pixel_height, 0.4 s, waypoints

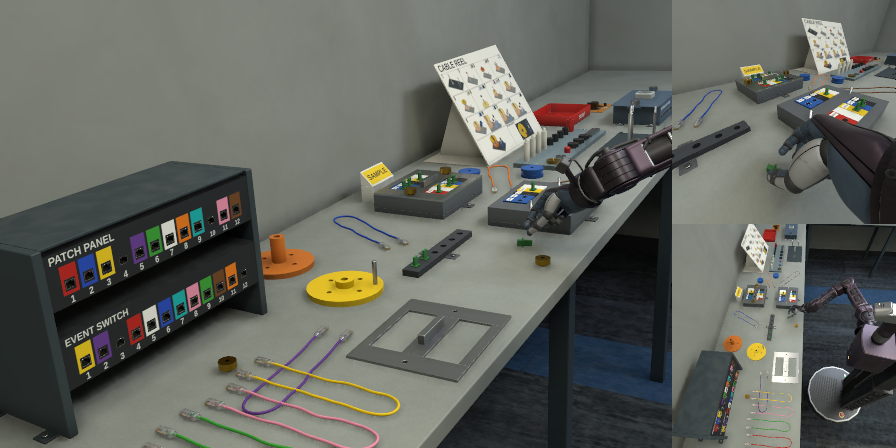R 327 489 1365, -66 75 3, 4 0 100, 12, tips 13 22 104, 13 57 105, 5 37 62, -8 34 55, -18 33 50. Base. Camera 529, -2 32 95, 100 8 0

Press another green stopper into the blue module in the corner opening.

R529227038500500500501t500500500i500500500m501500500r500500500l500500500 B500499500
